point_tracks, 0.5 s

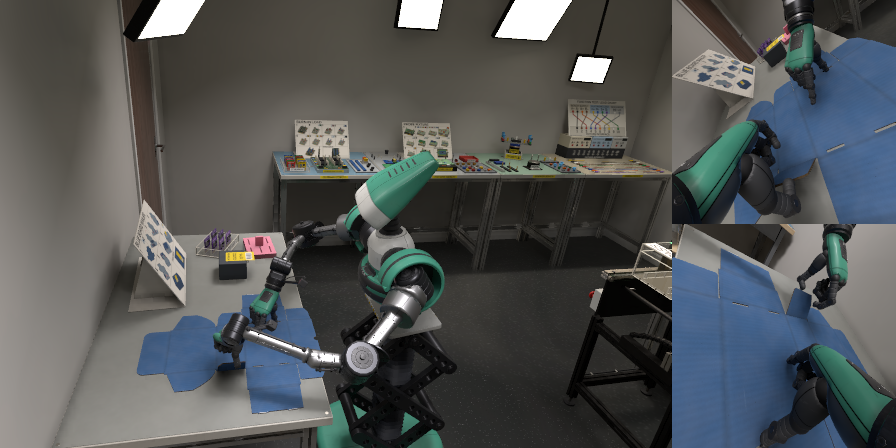R -238 359 1616, -8 92 39, -46 31 -83, 72, tips 13 -12 122, 15 105 124, 6 44 75, -10 40 66, -21 39 60. L -301 395 1404, -9 89 45, 38 45 -81, 30, tips 16 -17 107, 16 -79 107, 6 -44 74, -10 -40 66, -21 -39 60. Base. Camera 1845, 7 -92 -40
0: (265.9, 298.4, 1.569)
1: (272.7, 322.0, 1.654)
2: (257.1, 335.4, 1.578)
3: (0.013, -0.012, 0.122)
4: (0.015, 0.105, 0.124)
5: (0.006, 0.044, 0.075)
6: (-0.010, 0.040, 0.066)
7: (-0.021, 0.039, 0.060)
10: (232.8, 324.7, 1.349)
11: (234.9, 362.6, 1.384)
12: (231.5, 351.2, 1.424)
13: (0.016, -0.017, 0.107)
14: (0.016, -0.079, 0.107)
15: (0.006, -0.044, 0.074)
16: (-0.010, -0.040, 0.066)
17: (-0.021, -0.039, 0.060)
base: (0.000, 0.000, 0.000)

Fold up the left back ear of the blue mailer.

0: (265.7, 301.4, 1.575)
1: (272.6, 324.9, 1.659)
2: (257.5, 338.1, 1.585)
3: (0.018, -0.009, 0.123)
4: (0.017, 0.111, 0.121)
6: (-0.010, 0.041, 0.067)
7: (-0.022, 0.039, 0.060)
10: (231.4, 311.3, 1.398)
11: (233.6, 348.1, 1.433)
12: (230.4, 337.7, 1.472)
13: (0.016, -0.017, 0.105)
14: (0.016, -0.079, 0.108)
